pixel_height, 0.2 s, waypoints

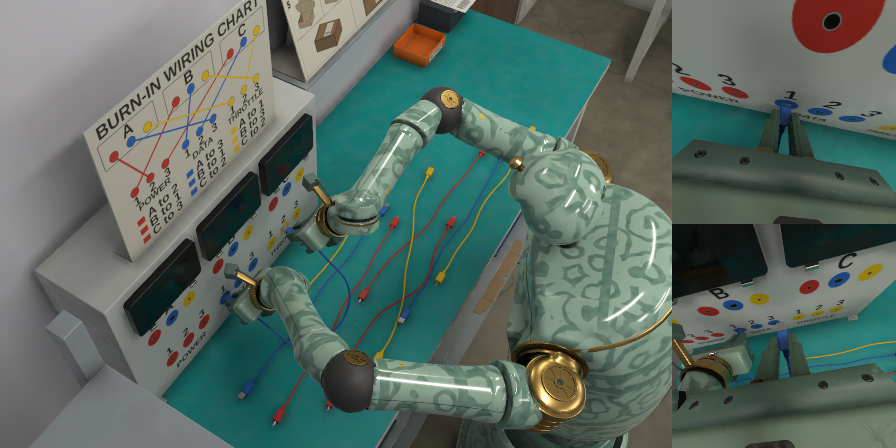R -78 1147 884, -56 74 36, 53 -1 85, 14. L -210 1285 810, -56 75 35, 52 0 85, 14. Base. Camera 1369, 0 78 62, 100 0 0

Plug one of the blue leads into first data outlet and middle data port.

R295232221500500500487 L229298083500500501486
